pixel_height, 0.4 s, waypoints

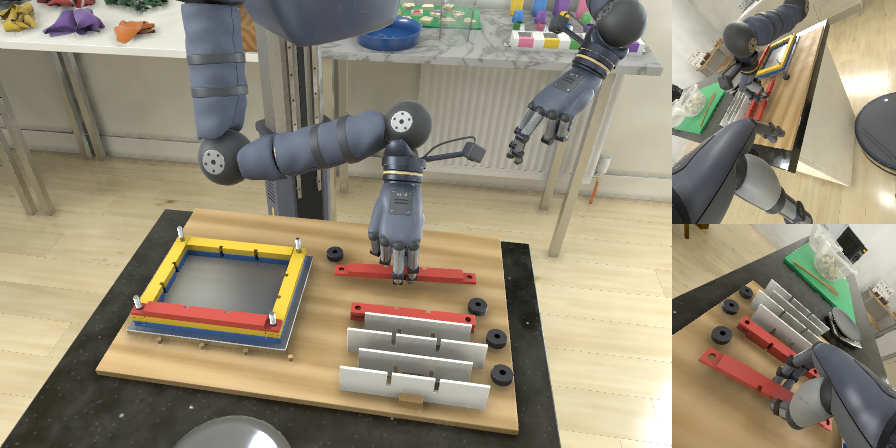R 98 587 621, 0 100 0, -17 0 -99, 14, tips 14 31 124, 25 59 126, 6 60 125, -10 40 59, -21 40 54. L 348 489 830, 0 100 0, 86 0 52, 96, tips 15 12 123, 24 -105 124, 6 -106 125, -10 -40 67, -21 -39 60. Base. Camera 635, -1 62 78, 100 2 0

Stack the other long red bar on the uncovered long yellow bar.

R404261066500500500486t504529488i496485494m499488494r500502497l500502498 L539144146t500500500i500500500m500500500r500500500l500500500 B500500500
